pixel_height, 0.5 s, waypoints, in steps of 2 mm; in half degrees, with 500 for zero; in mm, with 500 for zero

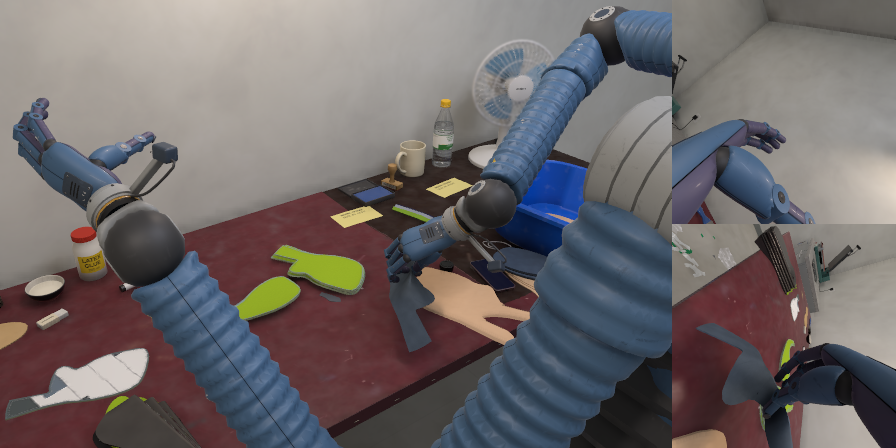R 137 678 1015, -15 85 50, -97 -2 -25, 20, tips 15 26 144, 23 74 142, 6 48 142, -10 56 137. L -328 275 779, -9 -14 99, 93 35 13, 116, tips 15 27 139, 23 -111 142, 6 -111 142, -11 -111 137. Camera 1550, -1 49 87, 100 2 0

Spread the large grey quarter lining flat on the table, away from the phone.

R380285432501543500499t500501500i500501500m500499500 L096124638
